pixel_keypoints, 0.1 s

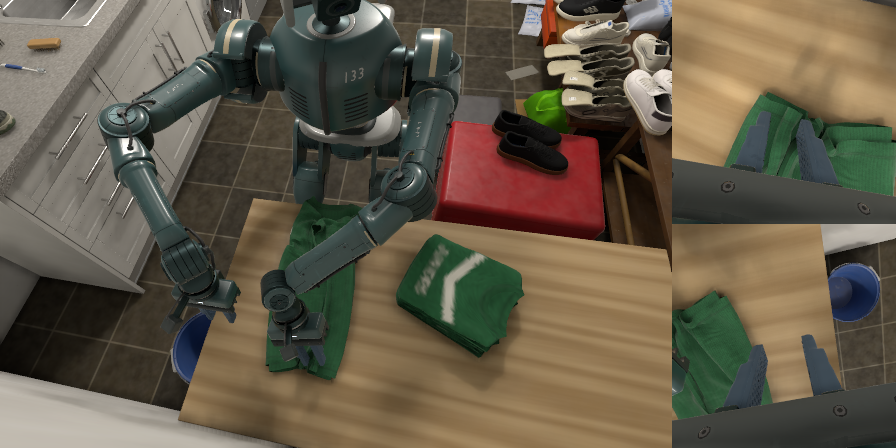R -240 190 816, 5 61 79, -98 -11 15, 36. L -49 289 840, 28 79 54, -94 12 32, 27. Base. Camera 1738, -8 -48 -87

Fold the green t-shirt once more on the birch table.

R367592500 L456639482465695484485694483 B500500500
